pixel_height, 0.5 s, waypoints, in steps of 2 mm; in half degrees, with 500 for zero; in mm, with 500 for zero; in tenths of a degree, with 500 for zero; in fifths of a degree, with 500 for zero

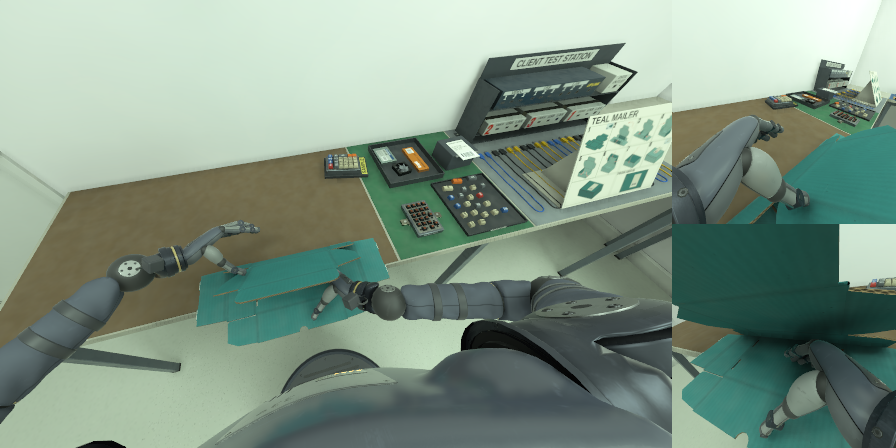R -74 598 204, -74 65 -20, -34 -9 94, 96, tips 15 -12 123, 21 106 124, 4 106 125, -11 108 121, -29 104 102. L -225 505 283, 77 64 2, -17 24 -96, 96, tips 18 7 124, 21 -106 124, 4 -106 125, -13 -107 122, -28 -104 102. Base. Head -15 54. Camera 1425, 0 81 59, 100 0 0

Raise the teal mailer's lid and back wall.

R309295407493500499500t500501501i500500500m500500500r489488503l496493504 L247249459500500500500t496501499 B500500500
